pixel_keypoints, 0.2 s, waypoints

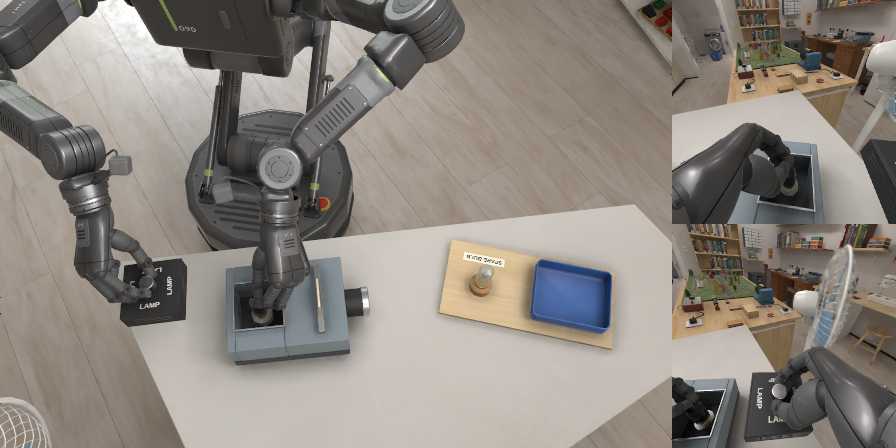R -297 91 959, 53 56 64, -30 82 -48, 17, tips 14 29 124, 24 61 126, 7 61 126, -10 43 56, -22 42 51. L -128 117 1007, -44 64 63, -50 -75 42, 0, tips 15 -50 118, 23 -54 122, 5 -53 121, -10 -43 56, -22 -41 51. Camera 1067, -4 -47 -88

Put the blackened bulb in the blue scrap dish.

R248521500312576496305594503t502514496i498491497m500495498r500500500l500500500 L449537501418596502425614500t500509506i500497503m501497504r500503510l501502509
